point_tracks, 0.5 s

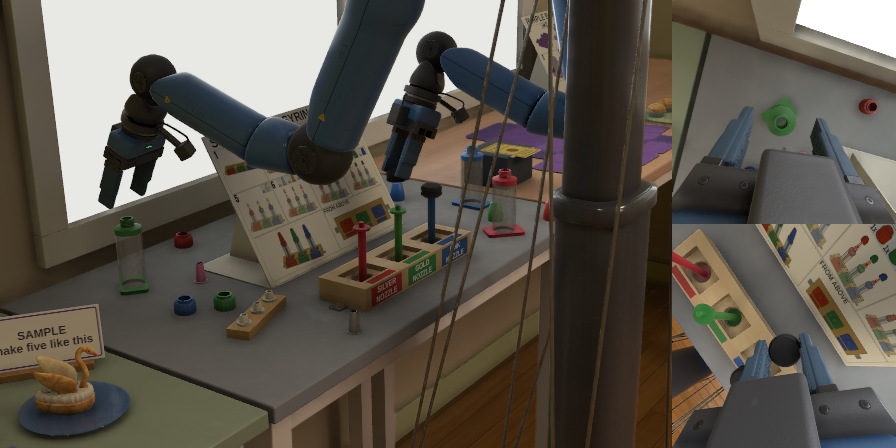R 111 -100 1924, -32 94 12, -48 -27 84, 36. L -363 -54 1790, -32 80 50, 52 -30 80, 69. Base. Camera 1554, -3 -94 -33
0: (417.2, 105.8, 1.909)
1: (403.9, 171.7, 1.900)
2: (387.8, 164.8, 1.947)
10: (138.1, 131.8, 1.730)
11: (139.7, 184.5, 1.826)
12: (104.1, 198.7, 1.754)
base: (0.000, 0.000, 0.000)

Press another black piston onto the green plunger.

0: (417.3, 118.2, 1.809)
1: (400.0, 185.8, 1.805)
2: (392.1, 183.4, 1.821)
